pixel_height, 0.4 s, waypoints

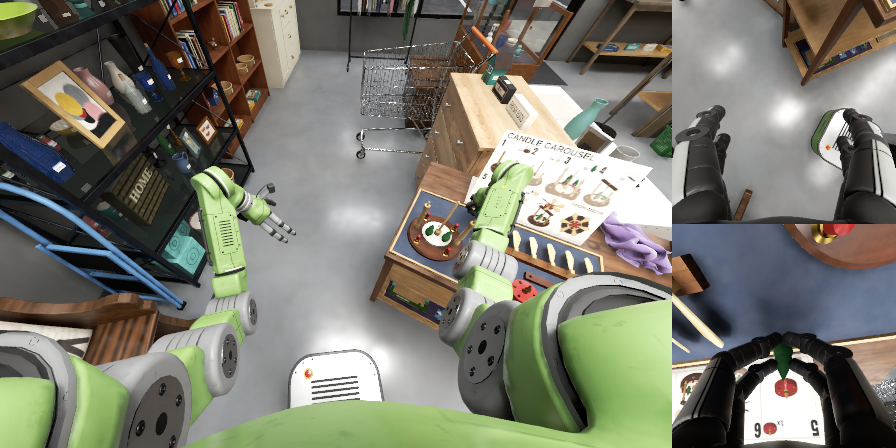R 541 672 527, 22 94 26, -77 0 64, 0, tips 18 -9 144, 18 6 144, -18 13 146, -18 -15 146. L -194 612 437, 39 89 23, 56 -3 -83, 126, tips 18 74 147, 18 -74 147, -18 -74 147, -18 74 147. Base. Camera 740, 0 82 57, 100 0 0

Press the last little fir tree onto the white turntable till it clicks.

R479205098500467501500t501513493i500482490m500476488r500525488 L277220128500500500500 B500500500
